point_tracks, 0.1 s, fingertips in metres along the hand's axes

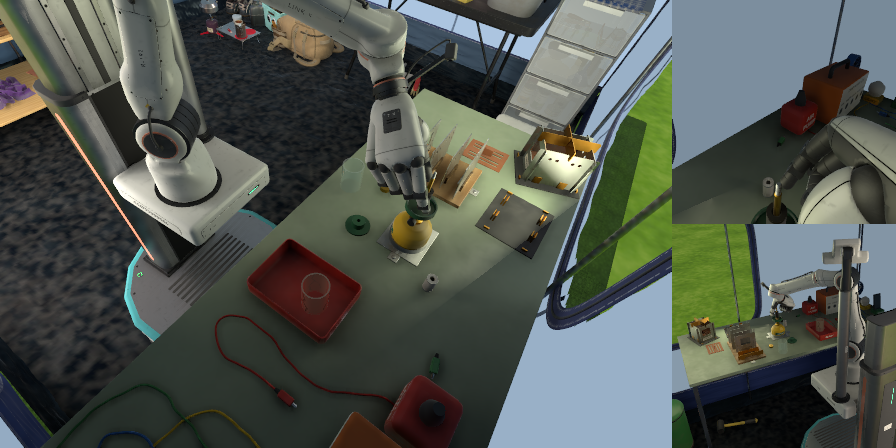R 182 -70 708, 43 63 65, -21 77 -60, 43, tips 21 22 176, 22 111 178, 9 62 106, -14 57 94, -31 56 84. Base. Camera 684, 7 -60 -80
0: (407.5, 142.5, 0.630)
1: (425.5, 177.7, 0.727)
2: (423.8, 199.9, 0.689)
3 thumb: (0.021, 0.022, 0.176)
4 index: (0.022, 0.111, 0.178)
5 middle: (0.009, 0.062, 0.106)
6 ring: (-0.014, 0.057, 0.094)
7 little: (-0.031, 0.056, 0.084)
base: (0.000, 0.000, 0.000)

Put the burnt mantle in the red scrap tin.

0: (408.3, 141.8, 0.631)
1: (426.1, 177.1, 0.728)
2: (424.5, 199.1, 0.690)
3 thumb: (0.022, 0.021, 0.176)
5 middle: (0.009, 0.061, 0.105)
6 ring: (-0.014, 0.057, 0.093)
7 little: (-0.030, 0.056, 0.084)
